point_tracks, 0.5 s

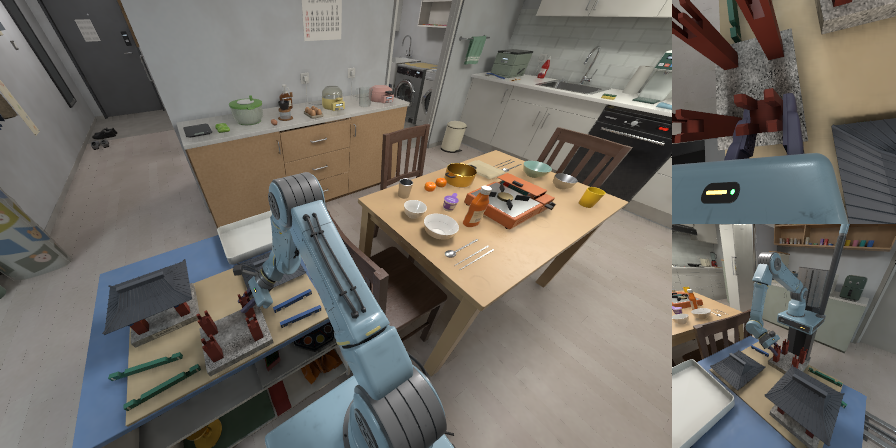R -298 246 799, -72 70 4, -51 -56 66, 27. Base. Camera 809, 0 -76 -65
0: (268.1, 274.2, 0.794)
1: (243.6, 305.8, 0.783)
2: (239.8, 294.6, 0.814)
base: (0.000, 0.000, 0.000)

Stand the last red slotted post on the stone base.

0: (268.7, 276.1, 0.800)
1: (243.3, 304.1, 0.799)
2: (241.7, 299.4, 0.812)
